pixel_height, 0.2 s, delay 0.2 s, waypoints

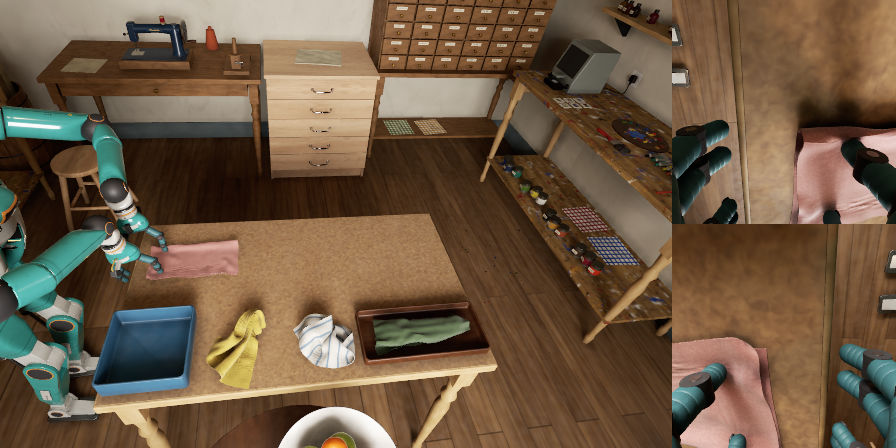R -534 994 781, 17 97 16, -97 19 -12, 89, tips 0 -55 145, 12 52 147, -12 51 147. L -546 994 871, 21 97 -12, 97 -19 14, 88, tips 0 55 145, 12 -51 147, -12 -50 147. Base. Camera 1000, 5 69 72, 100 -7 0

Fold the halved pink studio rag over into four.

R139272005499500498483t500507501i500494500m500496500 L145250005500500498491t500493500i500507500m500507500 B500500499
